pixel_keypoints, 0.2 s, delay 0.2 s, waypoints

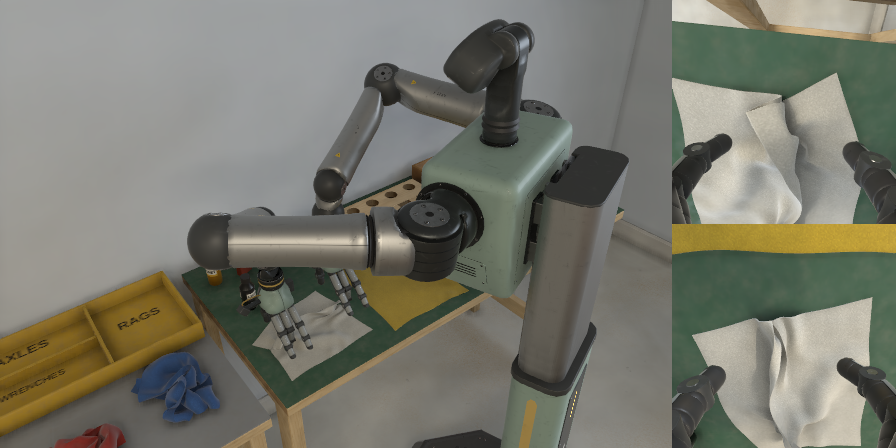R -6 169 1516, 5 83 55, 59 42 -69, 90, tips 0 -57 145, 23 103 129, 0 51 147, -23 100 131. L -140 258 1454, 6 83 56, -58 -43 69, 90, tips 0 58 145, 23 -100 131, 0 -50 147, -23 -103 129. Base. Camera 1083, -6 -82 -57

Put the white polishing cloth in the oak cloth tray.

R494545504487588499507614509t500512500i500499501m500488500r500502498 L437603496433643491451673503t500487500i500498498m500512500r500500500
